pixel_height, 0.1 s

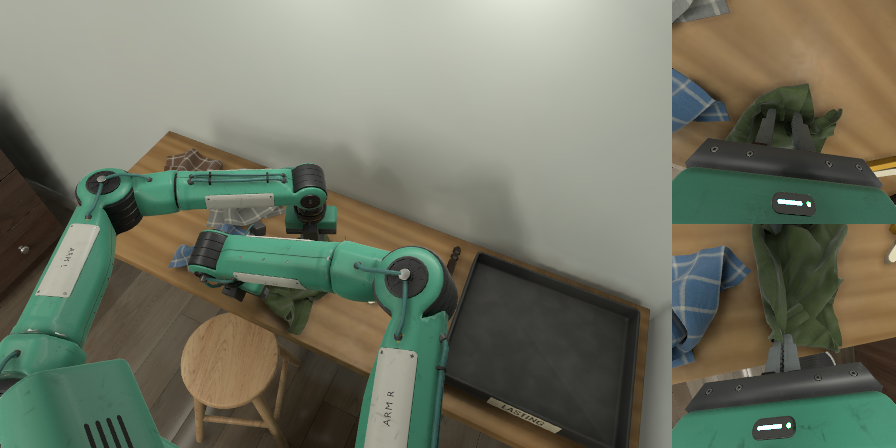R -158 879 472, 27 95 17, 89 -17 -43, 3. L -51 905 612, 1 100 0, 100 -1 -2, 25. Base. Camera 927, 0 80 60, 100 0 0

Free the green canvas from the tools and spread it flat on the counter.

R260290048500500500497 L312245015500500500499 B500500500
